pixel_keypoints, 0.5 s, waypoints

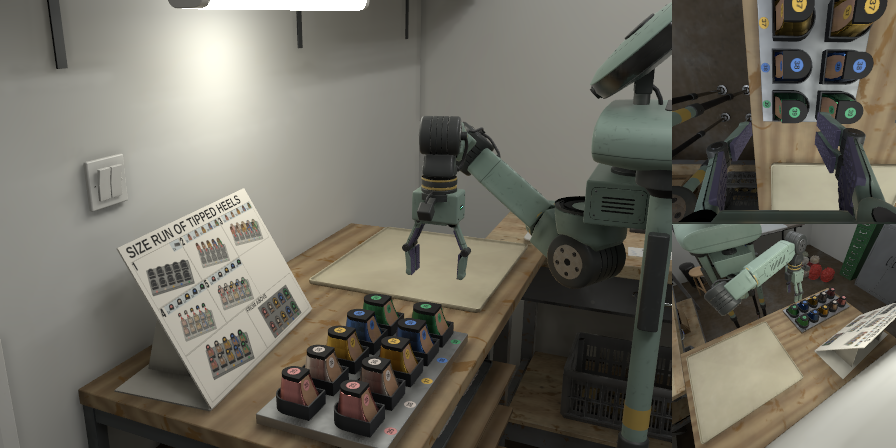R 186 81 1248, 2 96 29, -90 -11 43, 80. Base. Camera 1451, -2 -96 -29

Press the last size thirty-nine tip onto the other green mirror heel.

R617451483640551484591541483 B500500500
